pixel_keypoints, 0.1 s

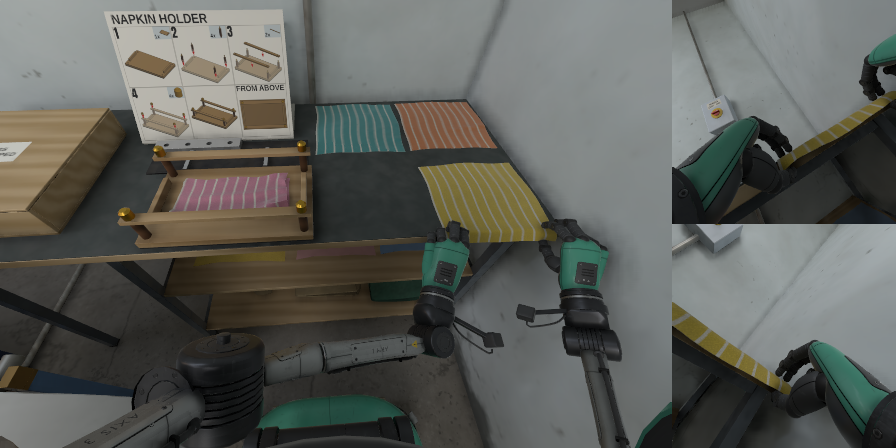R 460 22 585, 16 -45 88, 8 -88 -47, 21, tips 15 28 124, 24 64 125, 6 64 126, -10 40 66, -21 39 59. L 246 30 577, 29 -42 86, -14 87 47, 21, tips 15 -28 124, 24 -65 125, 7 -63 126, -10 -40 67, -22 -40 60. Base. Head -4 44. Camera 468, 1 -61 -79

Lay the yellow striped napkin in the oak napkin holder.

R746563492707524490714504497t500504500i500495500m500494500r500500500l499500500 L620567490612529489617509495t500496500i500505500m500506499r500500500l500500500 B500500500
